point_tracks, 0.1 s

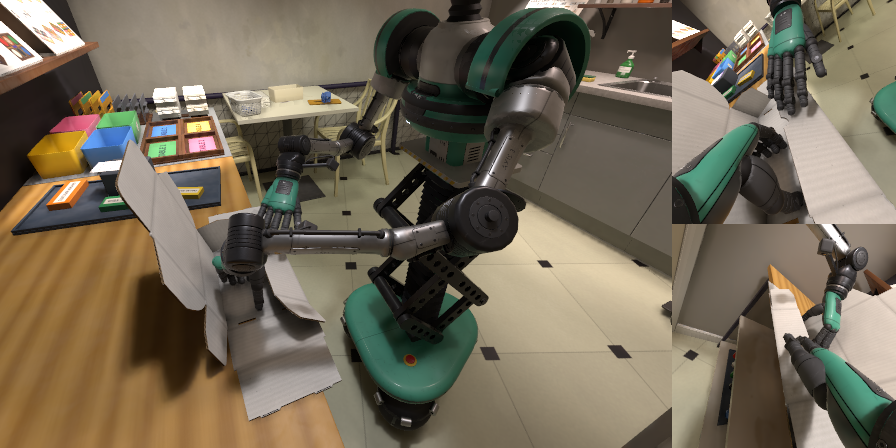R -125 28 765, -13 87 47, -10 46 -88, 30, tips 56 104 74, 27 143 96, 4 153 102, -18 145 97, -40 123 85. L -165 129 614, -2 83 56, 49 50 -71, 67, tips 15 -6 124, 21 -87 125, 4 -88 125, -13 -88 122, -27 -90 109. Base. Camera 1291, 0 -82 -57
0: (287.3, 189.2, 0.709)
1: (286.7, 229.5, 0.787)
2: (281.7, 239.4, 0.744)
3: (0.056, 0.104, 0.074)
4: (0.027, 0.143, 0.096)
5: (0.004, 0.153, 0.102)
6: (-0.018, 0.145, 0.097)
7: (-0.040, 0.123, 0.085)
10: (242.4, 240.3, 0.546)
11: (258.2, 303.8, 0.583)
12: (245.1, 275.1, 0.645)
13: (0.015, -0.006, 0.124)
14: (0.021, -0.087, 0.125)
15: (0.004, -0.088, 0.125)
16: (-0.013, -0.088, 0.122)
17: (-0.027, -0.090, 0.109)
base: (0.000, 0.000, 0.000)

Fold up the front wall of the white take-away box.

0: (284.7, 192.4, 0.711)
1: (285.9, 231.3, 0.792)
2: (280.4, 241.8, 0.750)
4: (0.027, 0.143, 0.097)
6: (-0.025, 0.136, 0.105)
10: (243.3, 248.0, 0.554)
11: (258.9, 307.3, 0.596)
12: (248.1, 283.6, 0.648)
13: (0.016, -0.015, 0.124)
14: (0.021, -0.087, 0.126)
15: (0.004, -0.084, 0.126)
16: (-0.013, -0.088, 0.121)
17: (-0.027, -0.091, 0.109)
